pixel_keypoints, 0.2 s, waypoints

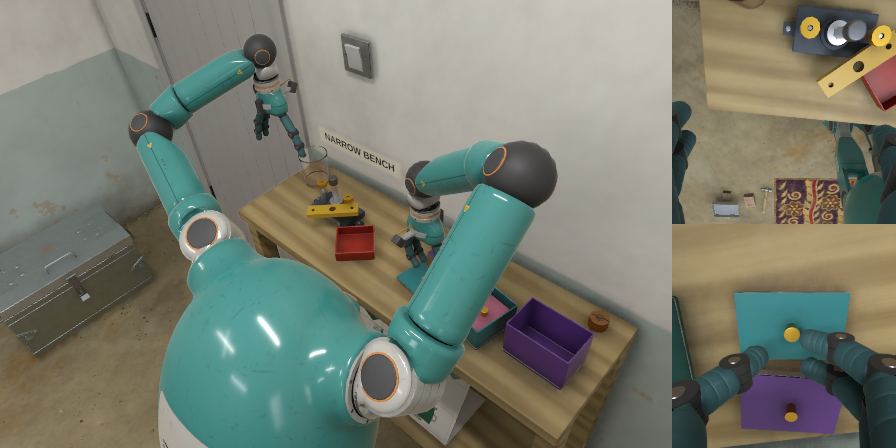R 198 88 1131, 13 74 66, -59 -48 65, 22, tips 0 -20 145, 12 19 146, -12 19 146. L -137 -204 1273, 12 73 67, 72 40 -57, 126, tips 0 75 145, 12 -74 147, -12 -74 147. Base. Camera 1812, -13 -74 -67

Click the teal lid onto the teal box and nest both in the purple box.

R585497507593566504579548509t500500500i500500500m500501500 L434312500464389500426363500 B500500500
